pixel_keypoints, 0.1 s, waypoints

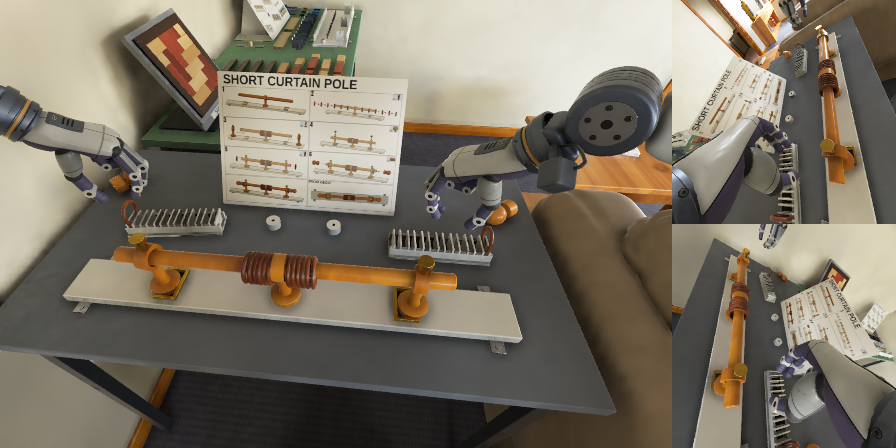R 180 -13 500, 0 69 72, -80 -43 41, 35, tips 15 22 124, 24 71 125, 6 71 125, -10 40 66, -22 39 60. L -356 -53 537, 0 69 72, -92 29 -27, 34, tips 15 -22 124, 24 -71 125, 6 -72 125, -10 -40 66, -21 -39 60. Base. Camera 559, 0 -69 -72

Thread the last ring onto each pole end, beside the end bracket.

R640386501634498500598474504t499499500i500500500m500500500r500500499l500500500 L241353499264459498303445500t500500500i500499500m500500500r500500500l500500500 B500500500
